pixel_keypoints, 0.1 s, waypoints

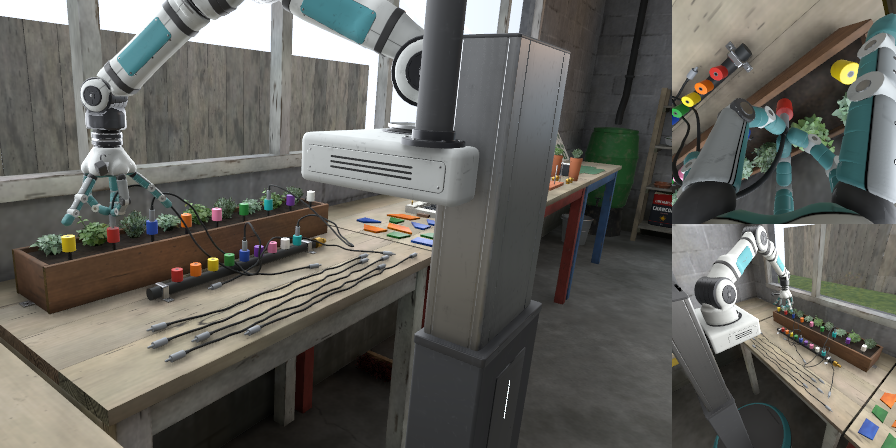R -487 -20 1082, -5 97 26, -79 -20 59, 8, tips 0 -11 133, 111 -36 131, 7 9 133, -7 10 133, -113 -37 129. Base. Camera 455, 5 -97 -25

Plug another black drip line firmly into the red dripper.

R274403499280486502275483498t500501500i503499497m497497500r503497500l500500500 B500500500
